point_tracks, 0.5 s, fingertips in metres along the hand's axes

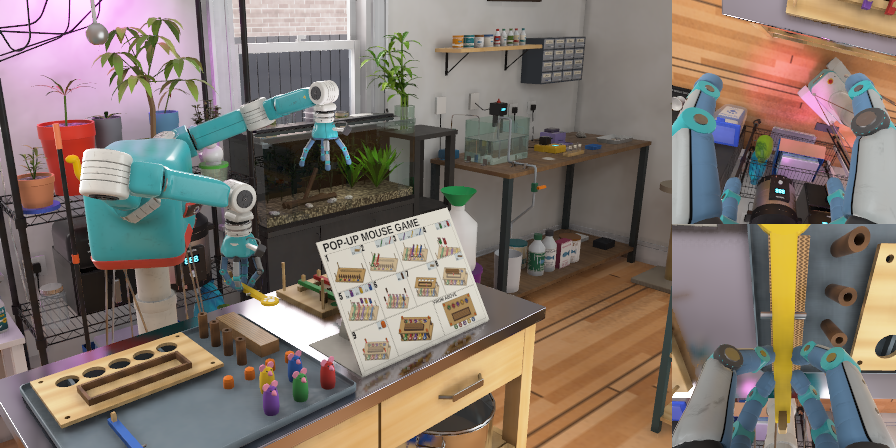R -221 142 1500, 1 96 29, -100 -1 8, 20, tips 0 -18 123, 16 0 122, 0 16 123, -18 0 122. L -33 -192 1989, 2 96 29, 11 29 -95, 126, tips 0 73 123, 73 0 123, 0 -73 123, -73 0 123. Base. Camera 1625, -2 -96 -29
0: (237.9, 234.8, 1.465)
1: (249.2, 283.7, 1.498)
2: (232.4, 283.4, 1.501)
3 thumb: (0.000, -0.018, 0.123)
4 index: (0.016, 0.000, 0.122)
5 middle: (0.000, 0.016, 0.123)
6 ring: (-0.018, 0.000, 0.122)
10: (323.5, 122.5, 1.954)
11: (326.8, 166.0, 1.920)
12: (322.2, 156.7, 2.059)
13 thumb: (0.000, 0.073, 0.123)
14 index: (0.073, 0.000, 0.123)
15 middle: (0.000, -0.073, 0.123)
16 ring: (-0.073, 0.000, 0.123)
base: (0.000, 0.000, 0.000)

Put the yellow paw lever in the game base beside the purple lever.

0: (271.5, 221.6, 1.561)
1: (278.7, 267.6, 1.597)
2: (268.7, 267.4, 1.598)
3 thumb: (0.000, -0.006, 0.117)
4 index: (-0.003, 0.001, 0.111)
5 middle: (-0.002, -0.004, 0.112)
6 ring: (-0.001, 0.001, 0.114)
10: (323.6, 122.5, 1.954)
11: (326.9, 166.1, 1.920)
12: (322.2, 156.7, 2.059)
